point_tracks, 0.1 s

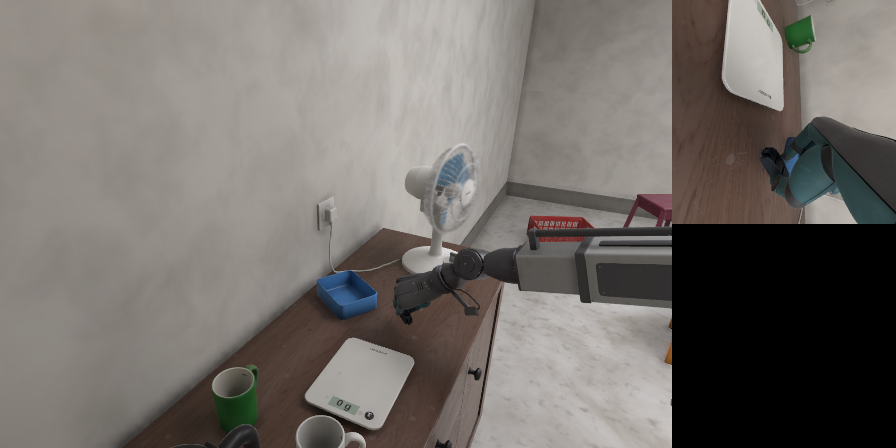R 169 215 1054, -10 52 85, -98 10 -18, 0, tips 15 34 122, 17 61 122, 7 31 73, -8 28 67, -17 30 58. Camera 689, -1 -91 -41
0: (416.0, 291.0, 0.952)
1: (407.0, 309.0, 1.056)
2: (399.3, 310.1, 1.052)
3: (0.015, 0.034, 0.122)
4: (0.017, 0.061, 0.122)
5: (0.007, 0.031, 0.073)
6: (-0.008, 0.028, 0.067)
7: (-0.017, 0.030, 0.058)

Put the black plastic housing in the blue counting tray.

0: (407.4, 275.1, 0.964)
1: (395.6, 295.1, 1.067)
2: (388.3, 296.6, 1.061)
3: (0.017, 0.052, 0.114)
4: (0.019, 0.046, 0.119)
5: (0.007, 0.032, 0.071)
6: (-0.008, 0.028, 0.064)
7: (-0.016, 0.031, 0.058)
